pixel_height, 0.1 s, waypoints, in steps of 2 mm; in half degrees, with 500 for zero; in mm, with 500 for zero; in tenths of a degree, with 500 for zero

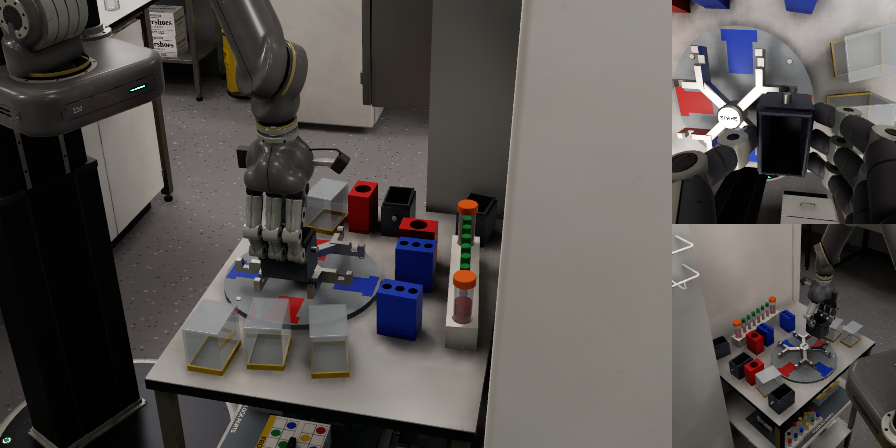R -90 653 1105, 3 100 7, -26 7 -96, 48, tips 0 -36 175, 30 35 178, 0 35 178, -30 35 178. Base. Camera 1637, -1 50 87, 100 2 0

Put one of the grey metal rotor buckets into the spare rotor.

R283239487500500501486t500529490i500483496m500483496r500483496 B501500500
